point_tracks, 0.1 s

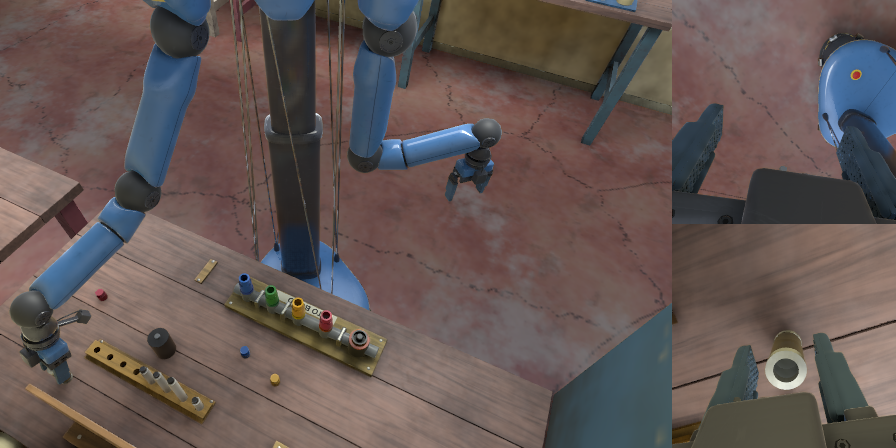R -661 344 1070, -18 76 63, -83 -45 32, 47. L 382 -97 1351, -3 62 79, -94 24 -22, 94. Base. Camera 1135, 3 -61 -79
0: (42.6, 338.5, 0.995)
1: (63.3, 377.1, 1.060)
2: (45.2, 361.2, 1.081)
10: (474.6, 161.1, 1.256)
11: (446.6, 194.7, 1.338)
12: (480.4, 186.1, 1.364)
base: (0.000, 0.000, 0.000)

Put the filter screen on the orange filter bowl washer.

0: (42.6, 338.5, 0.995)
1: (60.2, 374.3, 1.063)
2: (48.3, 363.9, 1.077)
